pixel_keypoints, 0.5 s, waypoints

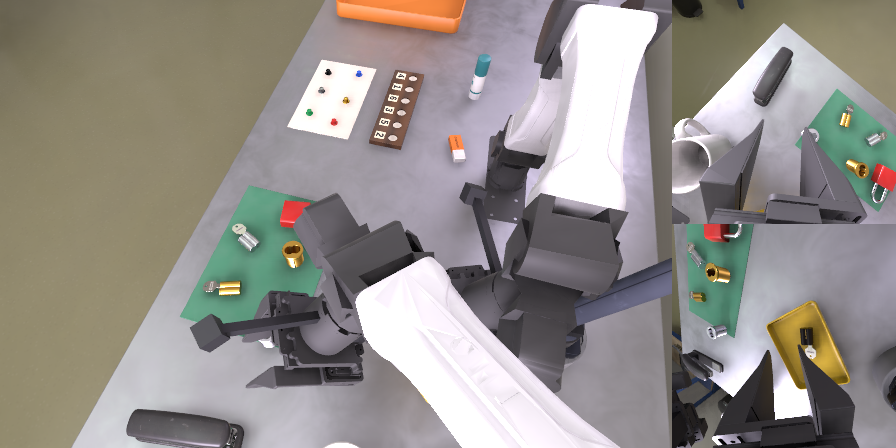R 123 88 596, -36 39 85, 91 -4 41, 35. L -95 155 510, -50 56 66, -19 -82 55, 50. Camera 662, -4 -54 -84

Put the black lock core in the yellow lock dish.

R649547496 L463634500413657500419748500
